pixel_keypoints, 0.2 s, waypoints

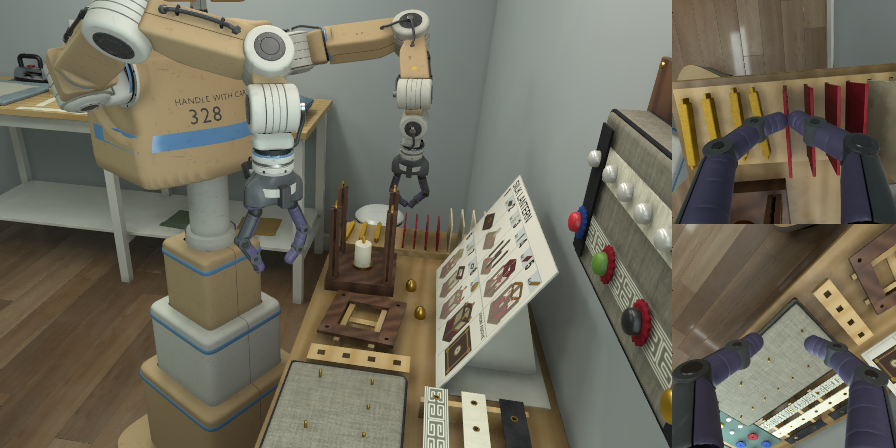R -95 55 839, -4 90 44, 83 -21 51, 36, tips 0 -26 146, 0 26 146. L 186 -55 1422, 0 78 62, 98 13 -17, 0, tips 0 12 144, 0 -4 143. Base. Camera 668, 3 -90 -43

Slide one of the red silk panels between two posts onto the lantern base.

R437444499421559498455545501t500499500i500500500 L573416504575475504564472504t500503503i500491504 B500500500
